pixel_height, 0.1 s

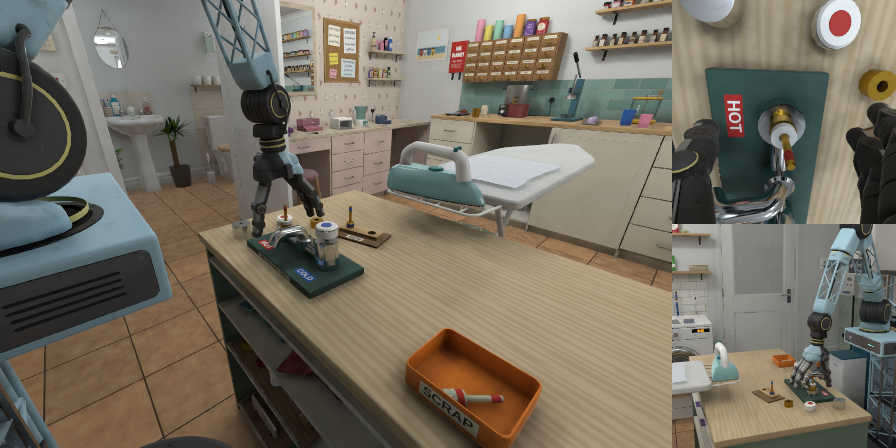R -135 307 747, 7 100 5, 78 -9 62, 136, tips 0 -81 181, 30 91 178, 0 78 182, -30 91 178. Camera 386, 0 40 92, 100 1 0

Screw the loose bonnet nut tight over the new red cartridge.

R284216080500500500517t500489495i500500500m500513495r500500500
